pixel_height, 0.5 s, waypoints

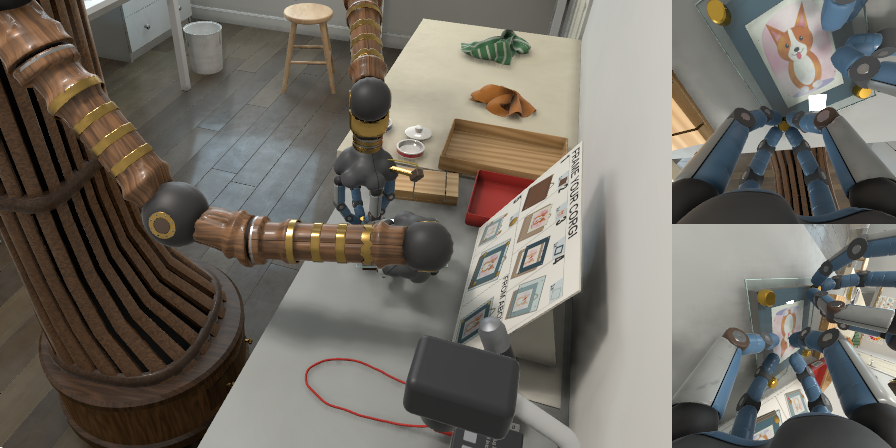R 151 771 872, 0 67 74, 70 -53 48, 28, tips 0 -23 179, 24 0 179, 0 24 179, -24 0 179. L 74 778 980, 0 100 0, 33 0 -94, 15, tips 0 18 179, 18 1 179, 0 -17 179, -16 0 179. Base. Camera 822, 1 63 77, 100 -2 0

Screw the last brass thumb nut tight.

R401249041500500501511t500490504i500500500m499500500r479492506 L363216043500409500510t500505500i505500500m500495499r495500499 B500500500
